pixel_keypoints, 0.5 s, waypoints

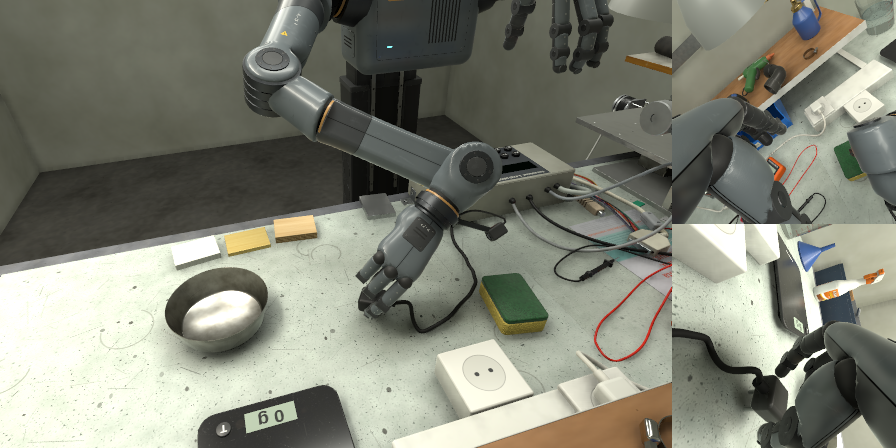R 58 102 614, -49 61 62, -45 44 -78, 31, tips 17 13 124, 26 79 125, 6 44 75, -13 40 67. L 267 -231 549, 3 81 58, -28 -55 79, 96, tips 17 13 122, 29 -106 123, 6 -107 125, -18 -107 121. Camera 488, -3 -81 -58

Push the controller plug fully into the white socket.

R587536507543593503533619509t500503500i500497500m500500499r500500499 L725108500
